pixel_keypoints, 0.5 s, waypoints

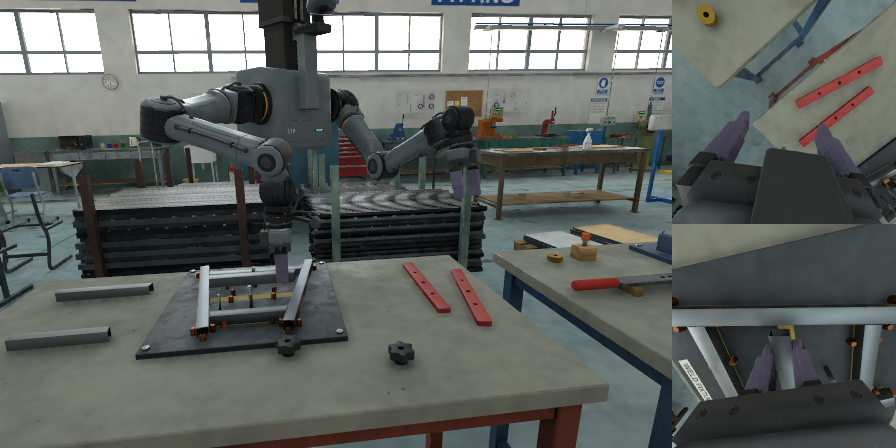R -131 124 956, 2 97 25, 13 25 -96, 24. L 371 -89 1102, 15 99 4, -68 13 -72, 94. Base. Camera 409, -2 -97 -25

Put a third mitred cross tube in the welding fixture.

R443511501446580488446584513 L624388500 B500500500
